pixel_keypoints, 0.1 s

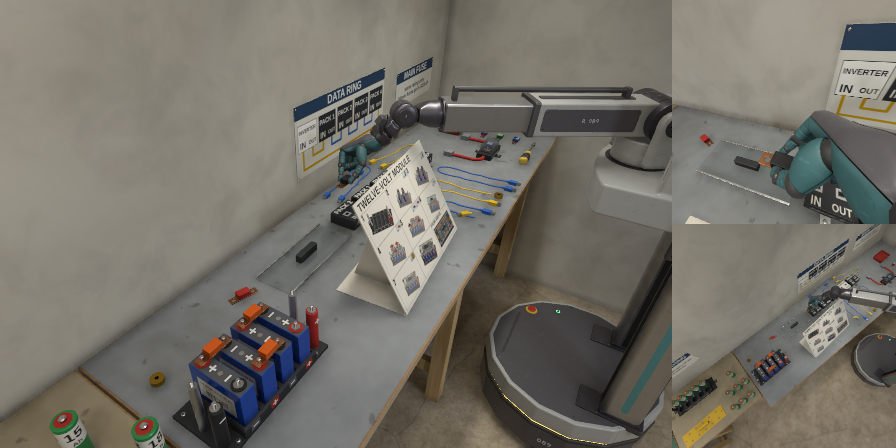R 28 -126 1209, -26 96 -4, -84 -20 51, 1, tips 15 33 122, 15 64 123, 7 33 70, -8 29 64, -17 31 56. Base. Camera 762, 0 -83 -55

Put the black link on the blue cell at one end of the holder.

R520368500511430502507429499t501509497i501492499m500499500r500500499l501500500 B500504500
